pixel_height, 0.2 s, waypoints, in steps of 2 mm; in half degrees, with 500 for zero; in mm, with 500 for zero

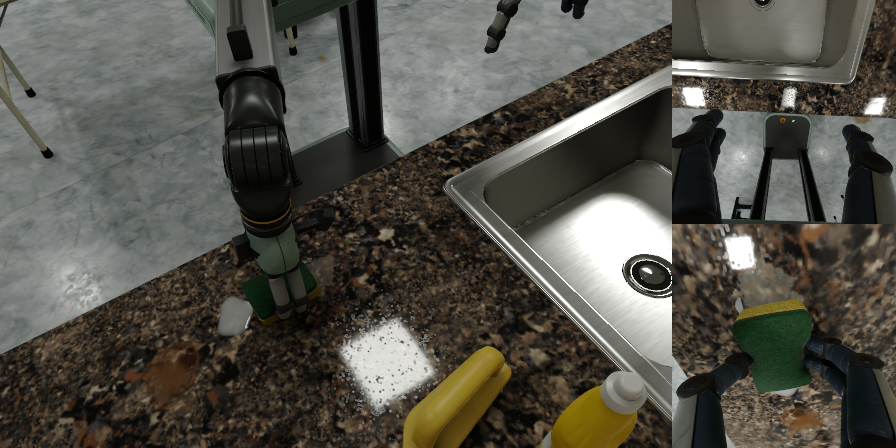R -148 615 372, -9 99 -7, 45 -2 -89, 51, tips 0 -38 146, 12 30 146, -12 29 146. L 238 438 687, 0 100 0, -87 0 -49, 126, tips 0 75 145, 12 -74 147, -12 -74 147. Camera 1549, -9 78 62, 99 11 0

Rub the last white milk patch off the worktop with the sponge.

R244309466500497501485t500503500i500498500m500498500 L533023555
